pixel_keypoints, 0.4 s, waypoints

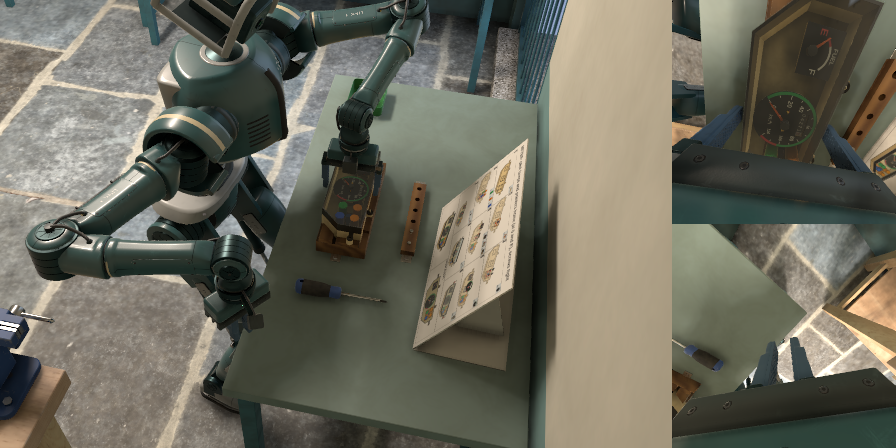R -176 196 1313, -3 68 74, -75 47 -46, 19. L 35 -92 1678, -3 68 73, 98 17 -11, 110. Base. Camera 1256, 3 -68 -74

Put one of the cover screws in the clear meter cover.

L528373479544436482506428478 B500500500
